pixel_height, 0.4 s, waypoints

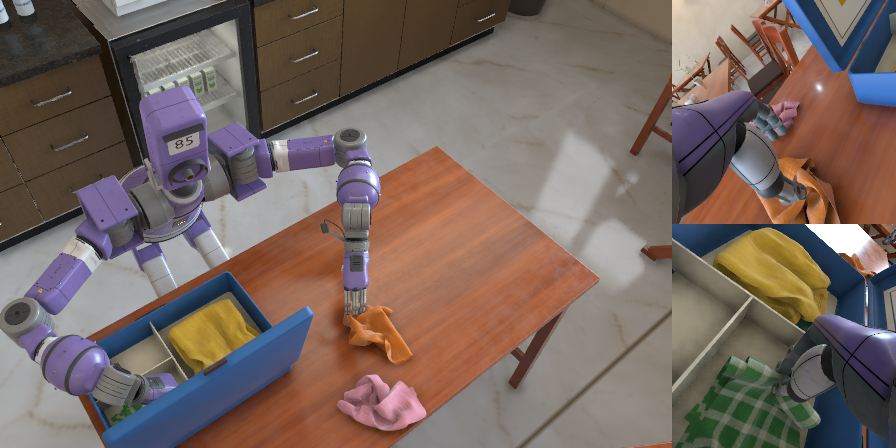R -382 1429 617, -13 99 -10, 79 17 60, 0, tips 14 37 125, 22 49 125, 3 48 126, -12 46 122. L 79 1343 873, 0 100 -9, -4 9 100, 68, tips 15 -5 124, 21 -88 125, 4 -88 125, -13 -89 121. Base. Camera 1486, 3 77 64, 100 -3 0

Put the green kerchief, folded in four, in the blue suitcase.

R166402031500500500500t502515495i498492497m501496498 L348297142500500500499t500500500i500500500m500500500r500500500 B500500500
